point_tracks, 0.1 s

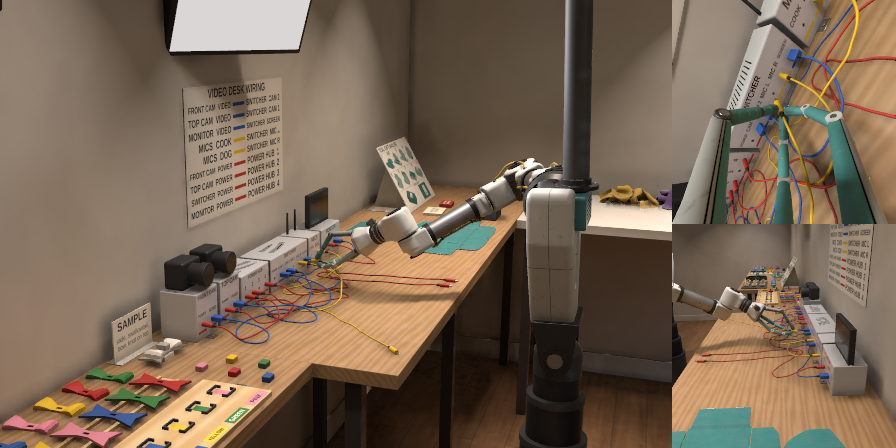R -43 112 2440, -76 40 52, 43 90 -5, 7, tips 0 -16 200, 6 3 200, -6 3 199. Base. Camera 717, 0 -98 -22
0: (351.5, 245.7, 2.378)
1: (318.2, 257.1, 2.441)
2: (322.2, 265.5, 2.440)
3: (0.000, -0.016, 0.200)
4: (0.006, 0.003, 0.200)
5: (-0.006, 0.003, 0.199)
base: (0.000, 0.000, 0.000)

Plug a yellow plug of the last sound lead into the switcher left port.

0: (350.8, 253.9, 2.415)
1: (315.0, 264.2, 2.464)
2: (317.7, 270.3, 2.465)
3: (0.000, -0.008, 0.198)
4: (0.003, -0.003, 0.198)
5: (-0.003, -0.003, 0.197)
